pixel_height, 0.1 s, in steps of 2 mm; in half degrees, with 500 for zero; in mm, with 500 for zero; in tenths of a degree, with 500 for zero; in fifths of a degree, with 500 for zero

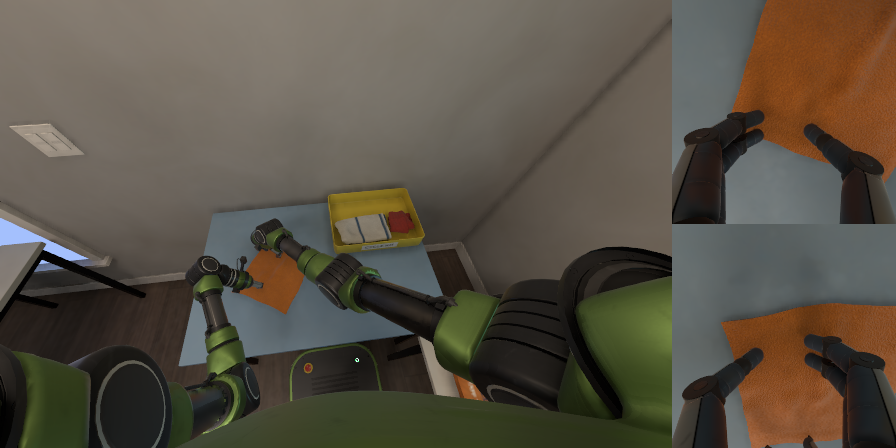R -275 870 442, 6 100 7, 93 -3 -36, 44, tips 0 -31 146, 12 30 147, -12 30 147. L -338 870 292, -3 98 18, 99 5 -11, 43, tips 0 31 146, 12 -30 147, -12 -30 147. Base. Head -8 56. Camera 1693, 0 83 56, 100 0 0

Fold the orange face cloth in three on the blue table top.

R272252400500500500501t500499500i500500500m500500500 L251286400500500500501t500500500i500500500m500500500 B500500500
